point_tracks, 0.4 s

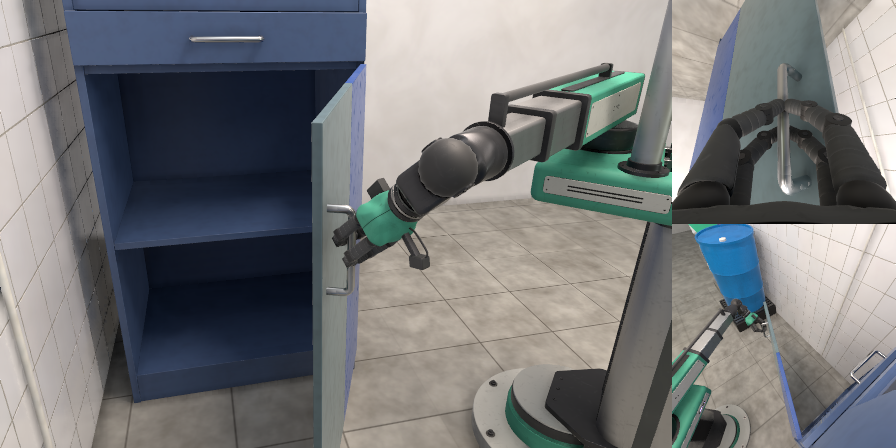R 26 40 847, -46 45 76, -76 25 -60, 0, tips 19 -6 145, 18 8 145, -18 6 146, -18 -6 146. Camera 1156, 1 -92 -40
0: (391.9, 213.3, 0.755)
1: (355.8, 246.1, 0.853)
2: (346.6, 249.5, 0.840)
3: (0.019, -0.006, 0.145)
4: (0.018, 0.008, 0.145)
5: (-0.018, 0.006, 0.146)
6: (-0.018, -0.006, 0.146)

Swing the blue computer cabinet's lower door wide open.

0: (413.1, 212.8, 0.755)
1: (374.5, 245.5, 0.853)
2: (365.6, 248.9, 0.841)
3: (0.019, -0.002, 0.143)
4: (0.018, -0.001, 0.141)
5: (-0.018, -0.003, 0.141)
6: (-0.018, 0.004, 0.141)
